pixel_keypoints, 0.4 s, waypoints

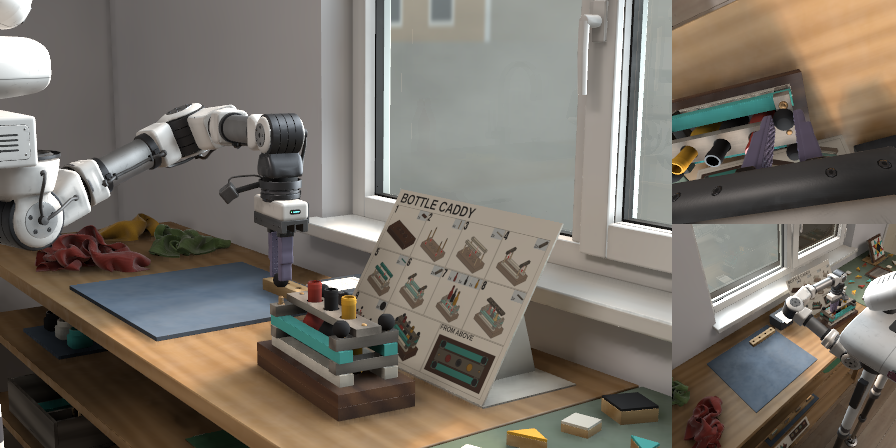R -90 77 1630, 0 98 18, -46 -16 87, 23. Base. Camera 538, 0 -98 -18

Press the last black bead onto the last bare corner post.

R444478502447588508442584496 B500500500
